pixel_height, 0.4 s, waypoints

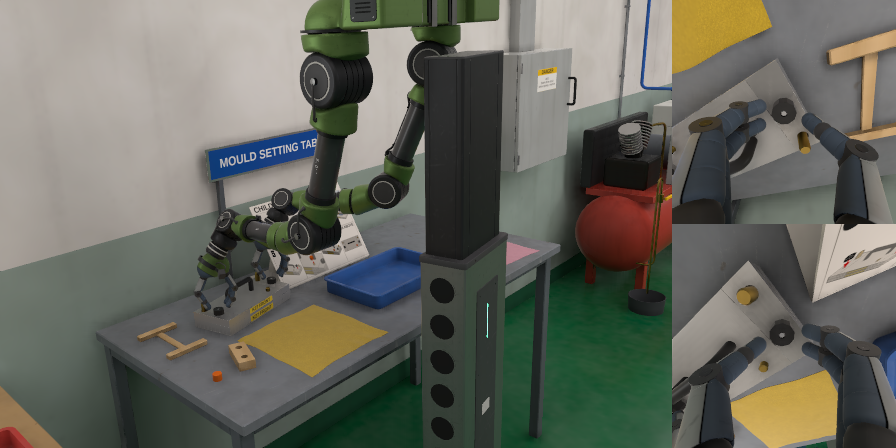R -244 748 1902, 1 100 1, 89 -1 45, 39, tips 0 -29 145, 12 28 146, -12 27 147. L -379 747 1686, 0 100 0, -92 0 -39, 39, tips 0 29 145, 12 -28 147, -12 -27 147. Base. Camera 833, -2 30 95, 100 5 0

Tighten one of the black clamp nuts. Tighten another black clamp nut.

R270272086499375501501t500499500i500500500m500500500 L217302085499393499501t500500500i500500500m500500500 B500500500
